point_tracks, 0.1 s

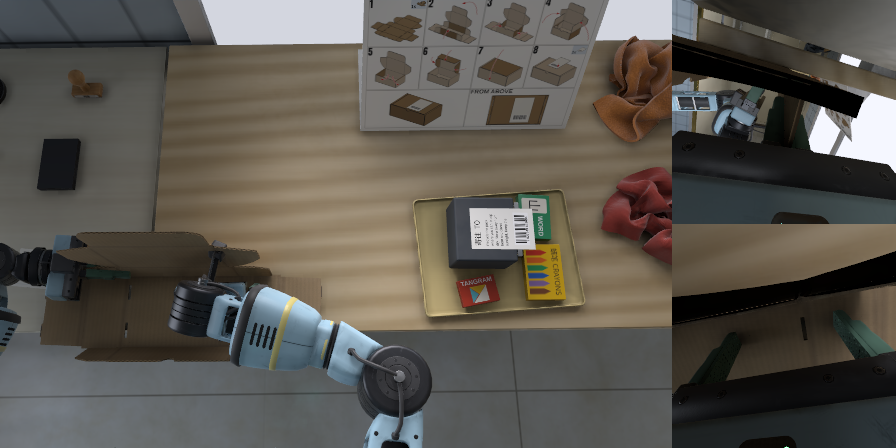R -209 124 1010, -1 -1 100, 100 -3 1, 109. L -390 87 995, 98 7 20, 1 -95 32, 2. Base. Camera 1023, 0 -27 -96
0: (208.4, 298.7, 0.890)
1: (188.3, 290.4, 1.010)
2: (257.7, 288.2, 1.011)
10: (52.7, 266.4, 0.972)
11: (123.9, 264.1, 0.999)
12: (122.4, 276.0, 0.991)
base: (0.000, 0.000, 0.000)

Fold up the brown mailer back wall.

0: (210.6, 299.5, 0.903)
1: (190.4, 291.8, 1.023)
2: (259.0, 289.6, 1.024)
10: (53.3, 266.4, 0.974)
11: (124.3, 264.8, 1.000)
12: (122.9, 275.5, 0.994)
